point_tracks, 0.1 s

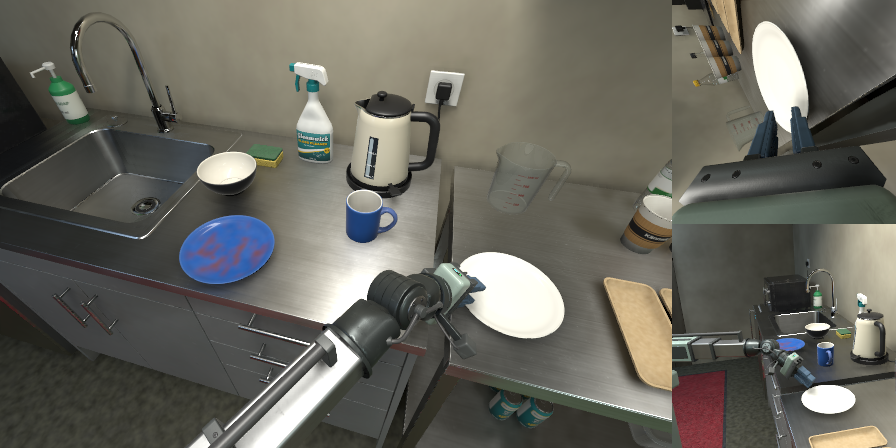R 247 122 611, 74 8 66, -45 79 41, 22. Camera 556, 0 -72 -69
0: (434.1, 293.5, 0.531)
1: (476.9, 281.2, 0.602)
2: (462.7, 297.6, 0.619)

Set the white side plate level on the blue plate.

0: (427.9, 310.5, 0.512)
1: (472.9, 295.7, 0.583)
2: (458.4, 312.2, 0.600)
